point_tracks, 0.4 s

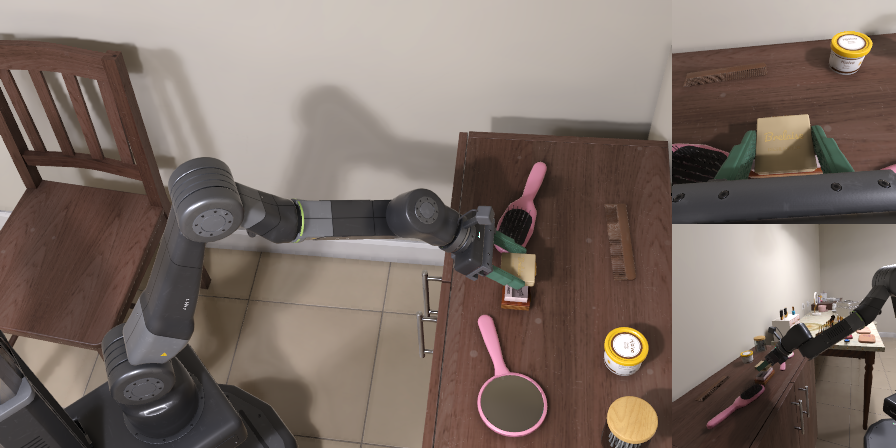R 322 76 1569, 84 42 35, -16 80 -58, 60. Camera 2199, -11 -60 -80
0: (463.0, 237.7, 1.527)
1: (517.0, 247.2, 1.592)
2: (515.2, 284.4, 1.546)

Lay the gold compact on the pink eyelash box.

0: (463.1, 243.5, 1.544)
1: (516.6, 253.8, 1.608)
2: (514.5, 289.4, 1.563)
